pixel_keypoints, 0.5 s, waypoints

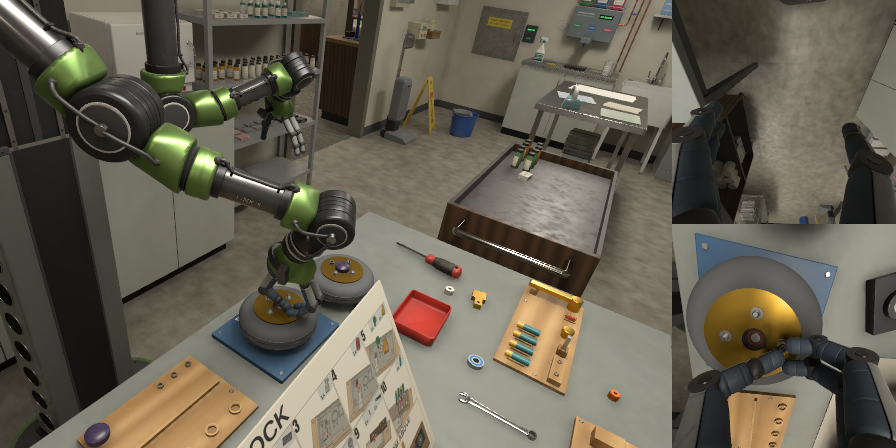R -87 169 825, -7 86 51, 95 21 -23, 0, tips 0 -8 128, 12 10 131, -12 5 129. L -163 -243 1282, -3 81 59, -79 -38 49, 126, tips 0 75 145, 12 -74 147, -12 -74 147. Base. Camera 648, 12 -86 -50

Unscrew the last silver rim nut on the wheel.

R460552506453632493460624516t500505497i500494497m500500500 L442319500 B500500500
